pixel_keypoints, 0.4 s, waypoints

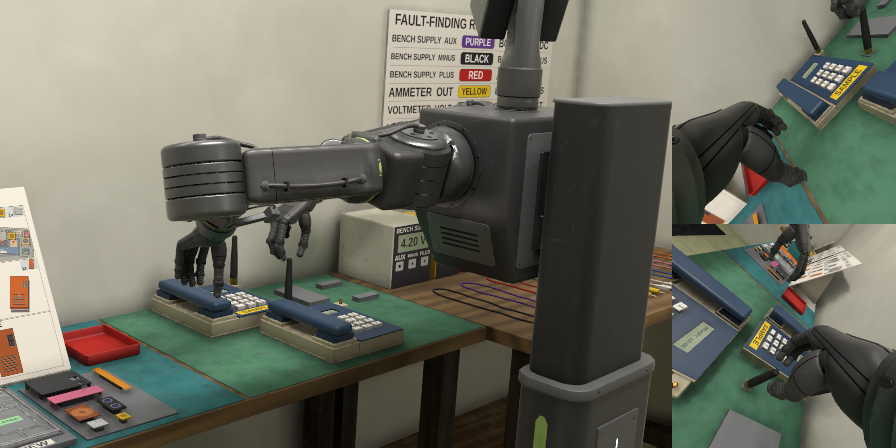R -87 55 1699, -5 98 21, -78 9 -62, 30, tips 12 18 104, 20 60 105, 5 61 105, -8 34 55, -18 33 50. L -210 99 1451, -5 98 21, 56 20 -80, 60, tips 12 -3 105, 17 -75 105, 4 -76 106, -11 -76 102, -22 -76 91. Base. Camera 526, 5 -98 -21

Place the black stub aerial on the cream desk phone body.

R456491507463579506442584507t500501500i500500500m500499500r499500500l501500500 L373482500383599499360580501t500500500i500500500m500500500r500500500l500499500 B500500500
